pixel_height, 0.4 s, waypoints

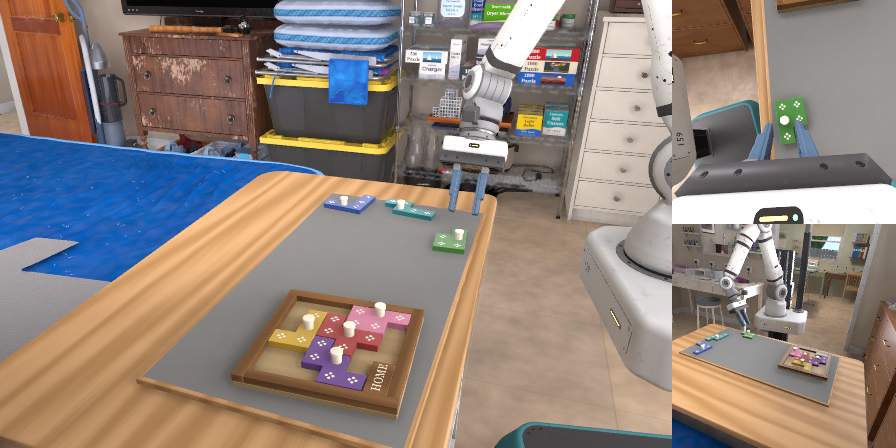R 228 388 909, -20 86 -47, -93 -2 37, 30. Camera 462, 0 42 91, 100 0 0

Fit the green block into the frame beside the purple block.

R459225042499499498500
